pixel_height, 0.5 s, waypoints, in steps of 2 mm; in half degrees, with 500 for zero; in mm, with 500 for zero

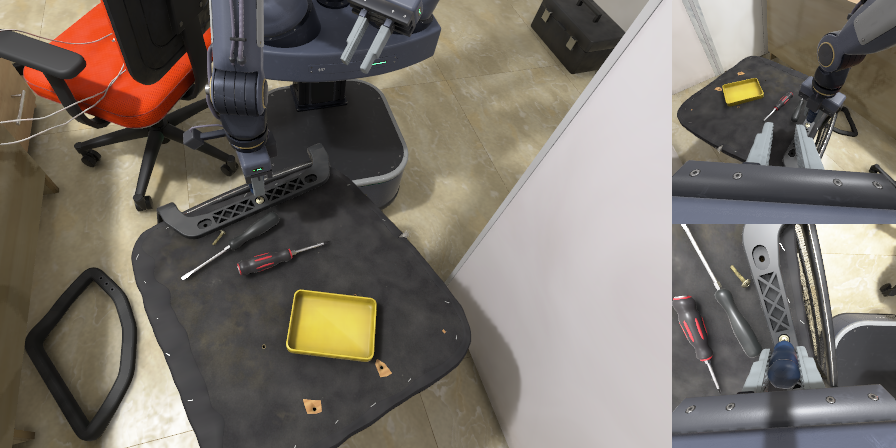R -119 651 479, 0 100 0, -36 0 93, 30. L 59 438 576, -44 57 -69, -85 0 53, 26. Camera 1275, 5 86 51, 100 -6 0

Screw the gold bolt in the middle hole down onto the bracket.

R256182310499631500470 L356059418499500500500
